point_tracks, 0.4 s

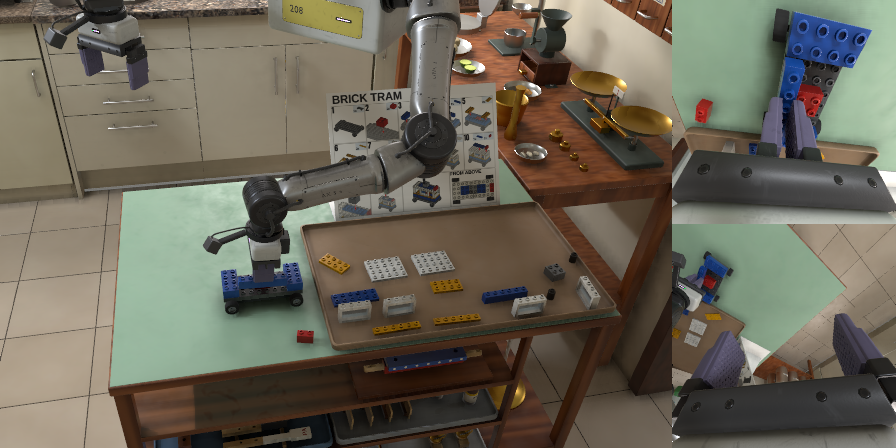R -393 -270 1181, -4 79 61, -88 -31 36, 94. L -144 96 1300, -9 79 60, -21 -61 77, 8. Base. Camera 958, 4 -79 -61
0: (103.4, 5.6, 1.108)
1: (140.0, 79.7, 1.161)
2: (91.4, 64.8, 1.201)
10: (263.3, 223.5, 1.228)
11: (261.2, 267.1, 1.311)
12: (263.0, 276.7, 1.289)
base: (0.000, 0.000, 0.000)

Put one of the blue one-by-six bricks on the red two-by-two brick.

0: (103.4, 5.6, 1.108)
1: (140.0, 79.7, 1.161)
2: (91.5, 64.8, 1.202)
10: (262.7, 224.7, 1.228)
11: (261.7, 269.2, 1.309)
12: (262.9, 276.1, 1.294)
